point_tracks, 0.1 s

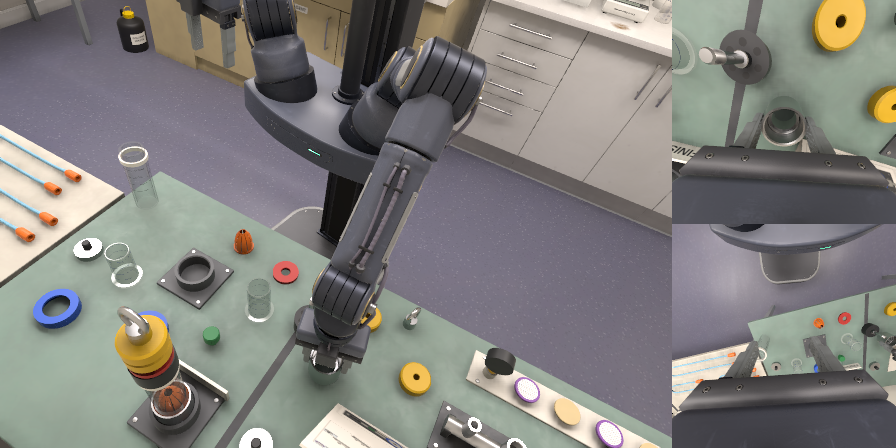R -226 -317 771, -12 66 75, 78 53 -33, 74. L -17 241 746, -12 65 75, 96 27 -8, 58. Camera 762, 12 -66 -74
0: (204.7, -21.2, 0.682)
1: (194.7, 40.2, 0.787)
2: (229.7, 60.1, 0.756)
10: (333.6, 327.4, 0.656)
11: (346.6, 365.5, 0.743)
12: (304.7, 352.6, 0.749)

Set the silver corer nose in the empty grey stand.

0: (204.6, -21.2, 0.682)
1: (194.5, 40.2, 0.787)
2: (229.6, 60.1, 0.756)
10: (333.6, 326.2, 0.654)
11: (343.7, 363.8, 0.740)
12: (307.4, 352.6, 0.746)
